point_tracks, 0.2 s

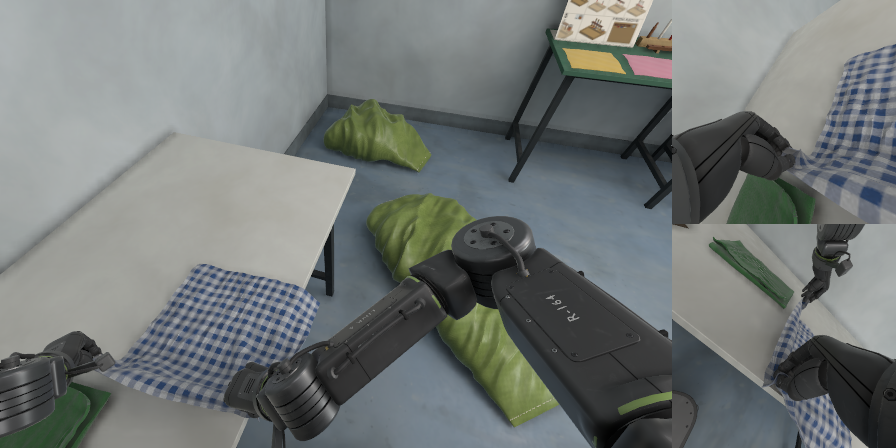R -135 302 503, 0 66 75, -95 -24 20, 0, tips 12 43 101, 18 48 106, 3 48 106, -11 40 102, -24 42 92. L -433 249 549, -3 64 77, 59 63 -50, 0, tips 14 -37 102, 17 -48 106, 4 -45 103, -11 -42 103, -23 -43 92. Base. Head 0 49. Camera 1461, 0 -66 -75
0: (235.9, 387.6, 0.413)
1: (258.7, 408.1, 0.501)
2: (247.9, 403.7, 0.505)
3: (0.012, 0.043, 0.101)
4: (0.018, 0.048, 0.106)
5: (0.003, 0.048, 0.106)
6: (-0.011, 0.040, 0.102)
7: (-0.024, 0.042, 0.092)
10: (48.8, 337.8, 0.457)
11: (96.4, 365.6, 0.544)
12: (94.2, 356.1, 0.554)
13: (0.014, -0.037, 0.102)
14: (0.017, -0.048, 0.106)
15: (0.004, -0.045, 0.103)
16: (-0.011, -0.042, 0.103)
17: (-0.023, -0.043, 0.092)
base: (0.000, 0.000, 0.000)
head: (0.000, 0.850)

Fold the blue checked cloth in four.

0: (235.5, 387.7, 0.412)
1: (258.5, 408.2, 0.501)
2: (247.7, 403.8, 0.505)
3: (0.014, 0.047, 0.099)
4: (0.017, 0.037, 0.102)
5: (0.004, 0.042, 0.104)
6: (-0.011, 0.041, 0.102)
10: (48.3, 338.1, 0.457)
11: (96.0, 365.8, 0.544)
12: (93.8, 356.3, 0.554)
13: (0.014, -0.045, 0.099)
14: (0.017, -0.039, 0.102)
15: (0.004, -0.046, 0.104)
base: (-0.003, -0.002, 0.000)
